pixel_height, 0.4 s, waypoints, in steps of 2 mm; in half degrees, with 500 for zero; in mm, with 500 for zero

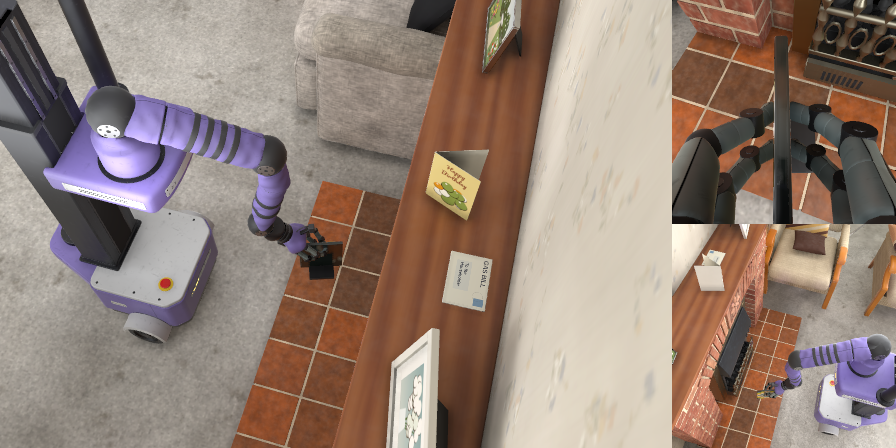R -35 1947 970, 67 74 4, 6 0 -100, 3, tips 19 -10 146, 18 9 145, -18 8 146, -18 -11 145. Camera 2273, 1 88 48, 100 -1 0

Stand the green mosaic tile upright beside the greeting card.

R324228235500501500497t500529482i500460471m500459469r500539472
